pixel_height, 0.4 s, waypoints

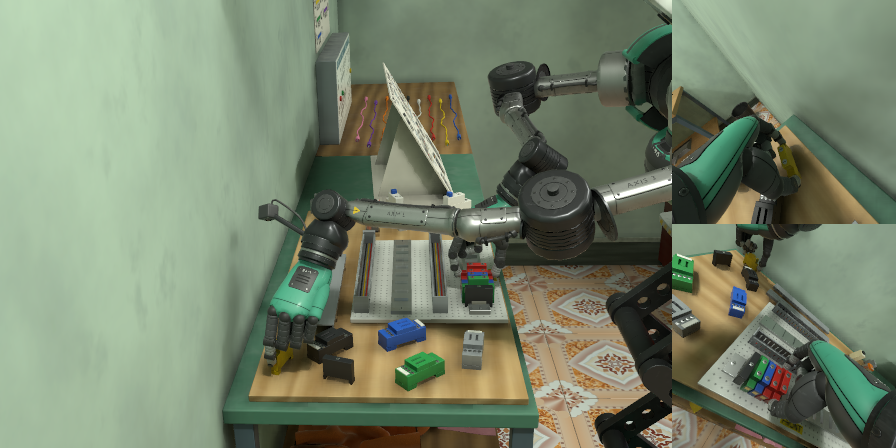R 217 599 1237, -1 100 0, -100 -1 9, 32, tips 15 15 124, 15 77 125, 7 45 63, -10 43 56, -22 42 50. L -111 619 1038, -20 98 8, 36 0 93, 33, tips 15 -14 125, 15 -80 126, 6 -43 75, -10 -40 66, -22 -39 60. Base. Camera 664, -2 38 93, 100 5 0

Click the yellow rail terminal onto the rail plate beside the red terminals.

R475270063500500500485t502523496i503478496m500500500r500500500l500500500 L281346046500500500483t501478496i502521496m500500496r500500497l501500497 B500500500
